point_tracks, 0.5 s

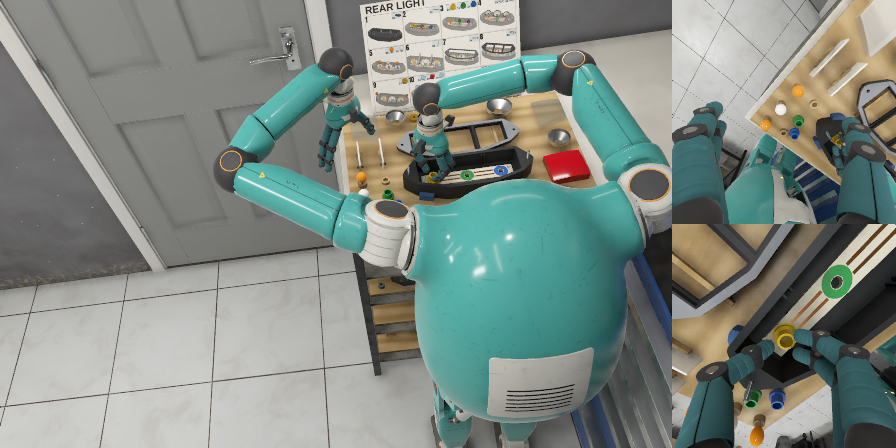R 240 -132 1535, 15 61 78, 75 45 -49, 20, tips 0 -19 144, 12 18 145, -12 17 145. L 29 -183 1450, 12 61 78, 73 -59 35, 126, tips 0 76 146, 12 -74 147, -12 -74 147. Base. Camera 2099, -12 -60 -79
0: (429.6, 135.6, 1.441)
1: (424.7, 166.9, 1.545)
2: (437.9, 173.3, 1.525)
3: (0.000, -0.019, 0.144)
4: (0.012, 0.018, 0.145)
5: (-0.012, 0.017, 0.145)
10: (341.5, 106.6, 1.357)
11: (369.2, 128.9, 1.476)
12: (324.4, 162.6, 1.425)
13: (0.000, 0.076, 0.146)
14: (0.012, -0.074, 0.147)
15: (-0.012, -0.074, 0.147)
base: (0.000, 0.000, 0.000)

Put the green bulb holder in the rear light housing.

0: (429.6, 129.1, 1.425)
1: (423.6, 160.8, 1.530)
2: (439.1, 168.2, 1.507)
3: (0.000, -0.022, 0.145)
4: (0.012, 0.021, 0.147)
5: (-0.012, 0.021, 0.146)
10: (341.5, 106.7, 1.357)
11: (369.2, 129.0, 1.476)
12: (324.4, 162.7, 1.425)
13: (0.000, 0.075, 0.146)
